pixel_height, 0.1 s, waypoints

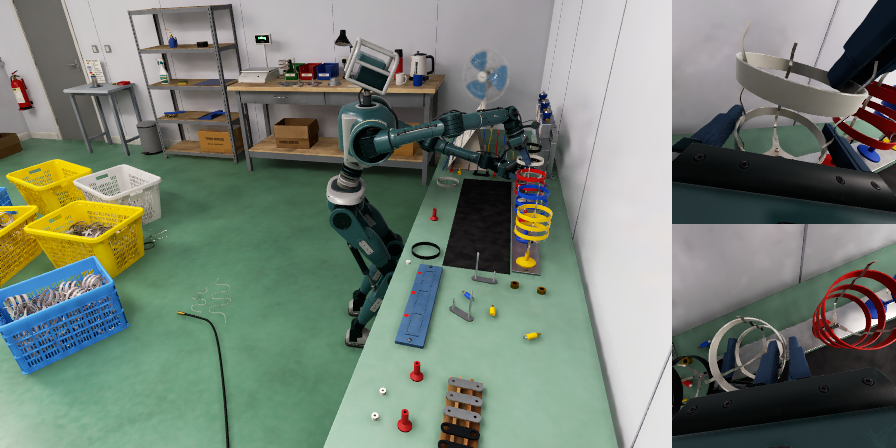R 748 674 1709, 41 87 -27, -49 -4 -87, 15. L 782 750 1745, 71 9 -70, -70 -2 -71, 110. Base. Camera 887, -3 47 88, 100 6 0

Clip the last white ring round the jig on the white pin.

R528155237500500500500 L523172139500501500500 B500500500
